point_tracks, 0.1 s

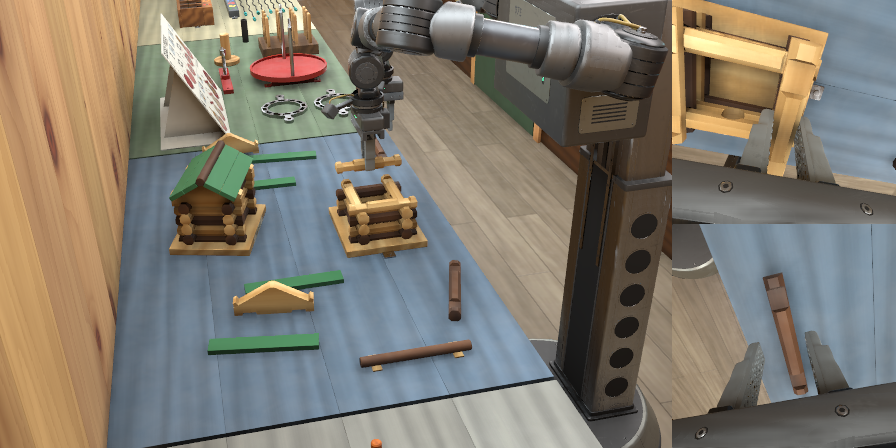R 110 -246 1968, 4 87 49, -98 12 -13, 40. L 69 -133 1672, 4 87 49, -19 -47 86, 21. Base. Camera 838, -4 -87 -49
0: (378.3, 79.5, 1.910)
1: (390.4, 124.1, 1.972)
2: (367.2, 126.5, 1.964)
10: (366.0, 108.1, 1.614)
11: (365.2, 157.2, 1.690)
12: (369.6, 164.9, 1.655)
base: (0.000, 0.000, 0.000)

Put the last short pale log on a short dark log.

0: (377.9, 81.5, 1.915)
1: (390.0, 126.0, 1.977)
2: (366.8, 128.3, 1.969)
10: (365.8, 110.3, 1.616)
11: (366.1, 161.1, 1.683)
12: (368.3, 164.9, 1.666)
